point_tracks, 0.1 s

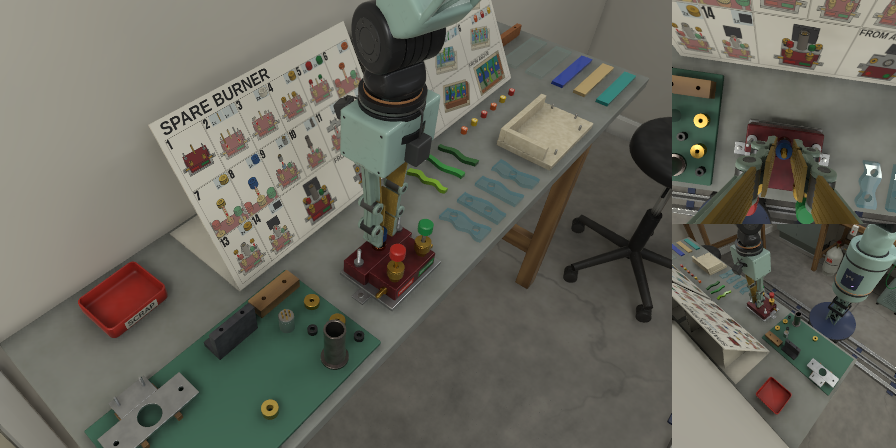R 72 4 913, 0 69 72, 67 -54 51, 23. Camera 753, 0 -69 -73
0: (384.5, 169.5, 0.827)
1: (371.2, 232.6, 0.903)
2: (387.7, 218.5, 0.924)

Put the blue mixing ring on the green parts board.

0: (385.4, 159.3, 0.813)
1: (376.2, 220.5, 0.894)
2: (384.1, 213.8, 0.905)
